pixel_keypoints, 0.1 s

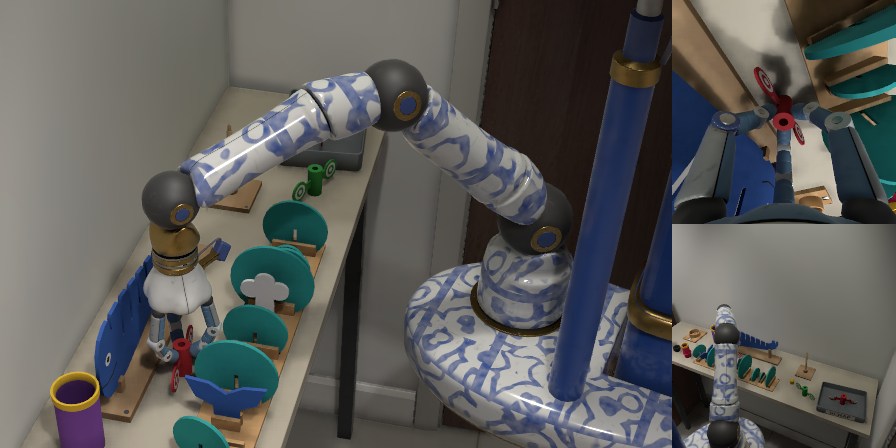R -216 170 1566, -3 80 60, 40 56 -72, 20, tips 0 -18 147, 15 9 147, -16 9 147. Base. Camera 1135, 3 -80 -60

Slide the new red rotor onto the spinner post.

R341581500344671496348688504t500513494i484491491m516490491 B500500500
